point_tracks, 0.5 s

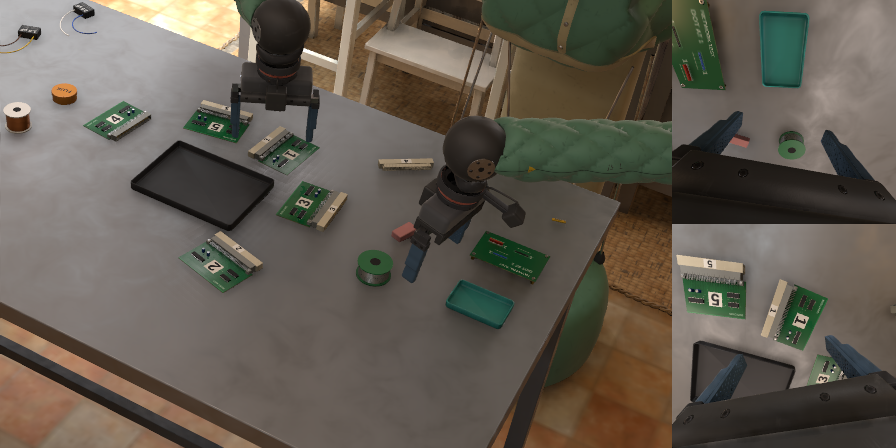R -104 -153 1841, -10 71 70, 99 6 9, 110. L 144 43 1646, -21 69 69, -61 46 -64, 110. Camera 1153, 10 -76 -65
0: (276.4, 71.2, 1.757)
1: (232.2, 127.3, 1.835)
2: (311.1, 132.3, 1.846)
10: (456.1, 194.3, 1.563)
11: (407.6, 273.6, 1.604)
12: (456.9, 231.8, 1.687)

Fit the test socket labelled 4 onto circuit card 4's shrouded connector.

0: (216.4, 44.1, 1.798)
1: (191.8, 86.9, 1.911)
2: (243.4, 122.1, 1.848)
10: (516.7, 164.4, 1.632)
11: (493.1, 253.7, 1.655)
12: (476.9, 198.0, 1.753)
